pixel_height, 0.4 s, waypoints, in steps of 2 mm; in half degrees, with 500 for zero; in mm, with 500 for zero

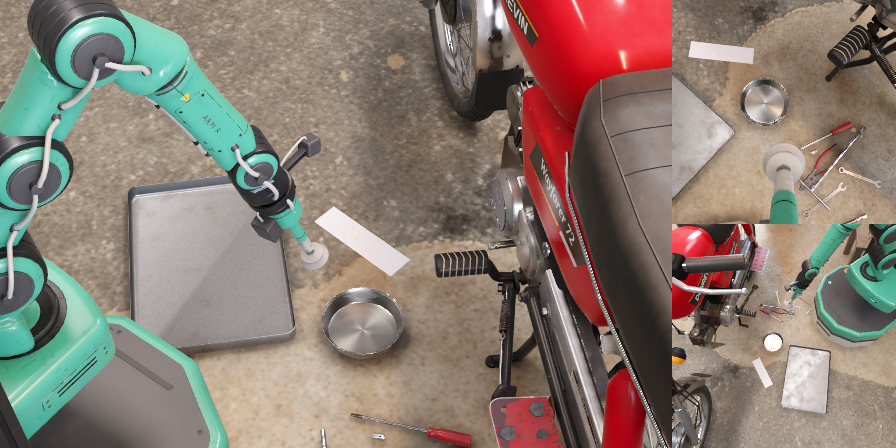R -56 1205 1006, 28 94 17, 80 -13 -58, 40. Camera 1577, -1 75 66, 100 2 0

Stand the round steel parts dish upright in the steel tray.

R341252128495452482500
